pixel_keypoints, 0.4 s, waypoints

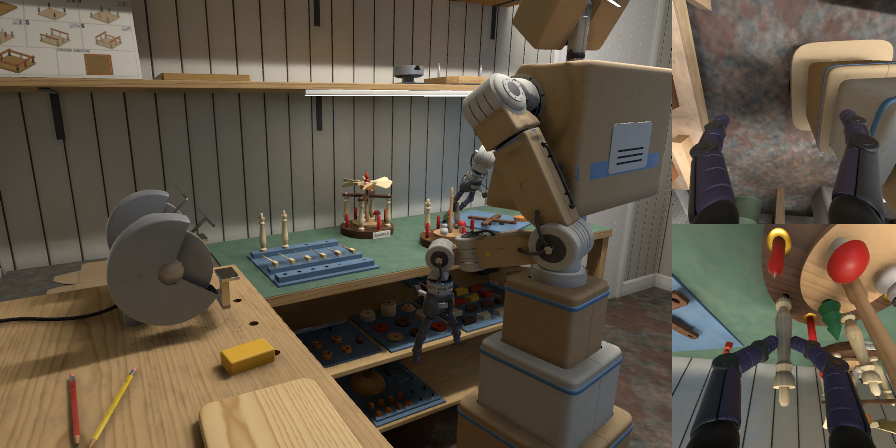R 467 -61 1720, -25 74 63, -84 15 -52, 11, tips 0 -14 145, 0 13 147. L 246 300 1092, 1 97 24, 80 -15 57, 126, tips 0 75 146, 0 -74 147. Base. Camera 1263, -1 -97 -24

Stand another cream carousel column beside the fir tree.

R634440501622476499618477502t500522488i500467482 L601614500
